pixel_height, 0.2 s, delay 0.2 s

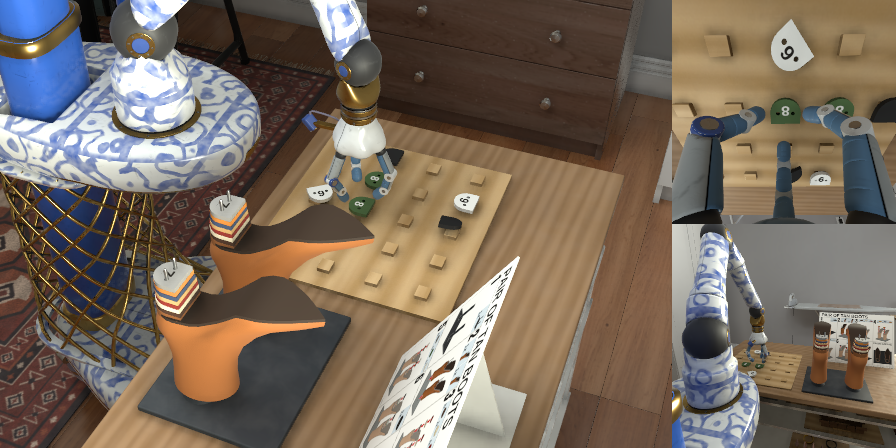R 23 1035 1268, 1 100 0, 80 0 60, 50, tips 0 -33 146, 28 17 146, -28 16 147. Base. Camera 1100, -1 66 75, 100 2 0

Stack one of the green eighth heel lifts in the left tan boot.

R359197040500500500499t500500500i500500500m501500500
